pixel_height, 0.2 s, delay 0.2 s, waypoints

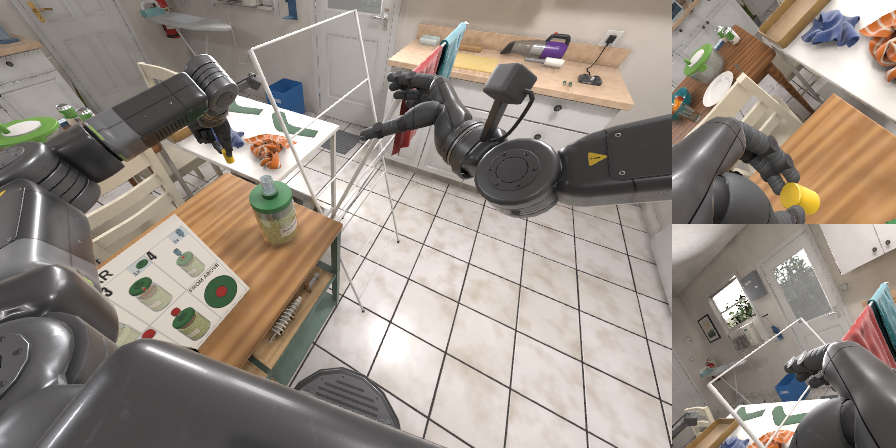R 73 172 382, -82 27 51, 42 -33 85, 96, tips 15 -12 123, 21 106 124, 4 106 125, -13 107 122, -28 104 102. L -302 375 573, -1 100 0, 74 1 -67, 16, tips 14 -30 124, 24 -62 125, 6 -60 125, -10 -42 58, -22 -41 53. Base. Camera 703, 0 77 64, 100 0 0

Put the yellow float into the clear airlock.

R381105531500500500500 L256159313500529499486t500493498i499502499m500504498r500501502l500500500 B500500499
